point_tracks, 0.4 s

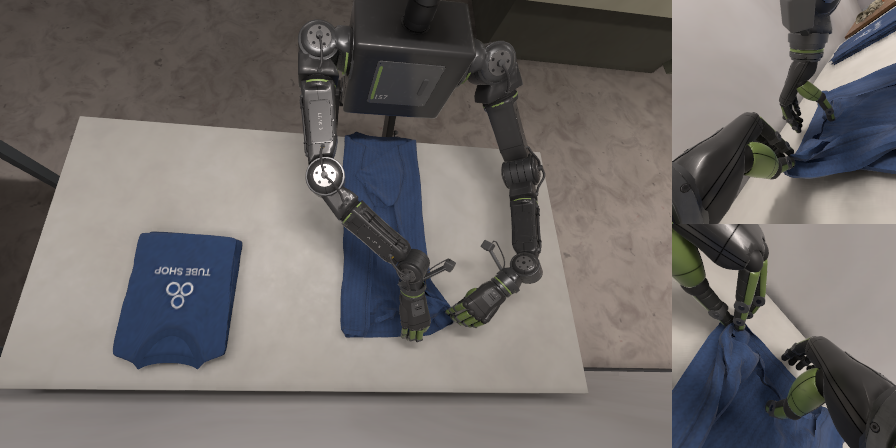R 211 262 887, -8 37 93, 29 90 -33, 68, tips 15 8 125, 21 91 127, 4 90 125, -12 88 121, -27 89 109. L 323 244 872, -44 54 72, 64 -37 67, 0, tips 15 -37 126, 21 -51 126, 4 -48 126, -13 -47 122, -28 -49 109. Base. Camera 1740, 10 -31 -95
0: (423.8, 310.8, 0.776)
1: (403.7, 300.3, 0.902)
2: (415.1, 331.3, 0.872)
3: (0.015, 0.008, 0.125)
4: (0.021, 0.091, 0.127)
5: (0.004, 0.090, 0.125)
6: (-0.012, 0.088, 0.121)
7: (-0.027, 0.089, 0.109)
10: (485.0, 294.7, 0.785)
11: (452.5, 308.8, 0.878)
12: (449.6, 312.8, 0.865)
13: (0.015, -0.037, 0.126)
14: (0.021, -0.051, 0.126)
15: (0.004, -0.048, 0.126)
16: (-0.013, -0.047, 0.122)
17: (-0.028, -0.049, 0.109)
base: (0.000, 0.000, 0.000)

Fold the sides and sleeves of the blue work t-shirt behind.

0: (422.3, 306.5, 0.767)
1: (404.0, 303.1, 0.888)
2: (416.0, 326.7, 0.861)
3: (0.015, 0.014, 0.124)
4: (0.021, 0.078, 0.125)
5: (0.004, 0.079, 0.125)
6: (-0.012, 0.077, 0.121)
7: (-0.028, 0.079, 0.109)
10: (486.4, 293.7, 0.788)
11: (453.5, 308.1, 0.880)
12: (450.7, 312.0, 0.867)
13: (0.016, -0.050, 0.122)
14: (0.020, -0.043, 0.123)
15: (0.005, -0.044, 0.124)
16: (-0.013, -0.048, 0.122)
